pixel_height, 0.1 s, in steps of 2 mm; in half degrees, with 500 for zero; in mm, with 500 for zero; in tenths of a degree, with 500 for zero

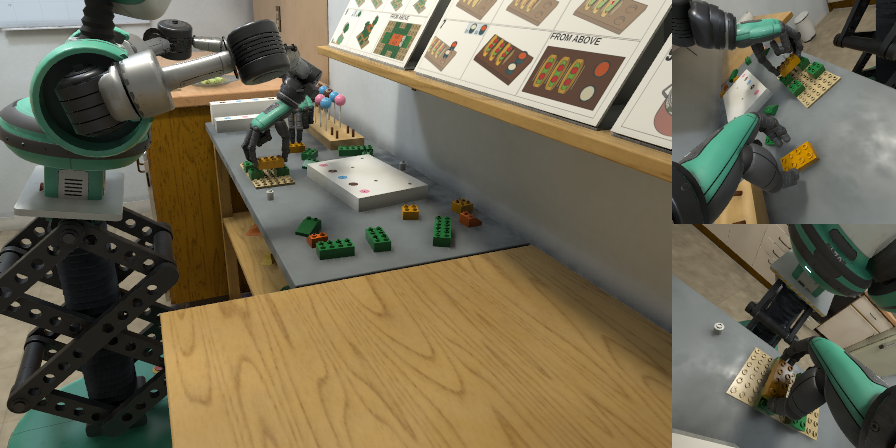R -166 393 1292, 1 100 -1, -94 0 -35, 57, tips 14 11 124, 23 83 125, 6 83 125, -10 43 56, -22 42 51. L -123 401 1530, 0 100 -1, -21 1 98, 42, tips 15 -18 124, 24 -75 125, 6 -75 125, -10 -40 66, -22 -39 60. Base. Camera 1267, -1 40 91, 100 1 0

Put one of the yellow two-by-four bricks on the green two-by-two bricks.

R268157437500500500485t503541489i498478497m499478495r500500500l500500500 L293135433500500500509t500504500i500496500m500496500r500500500l500500500 B500500500
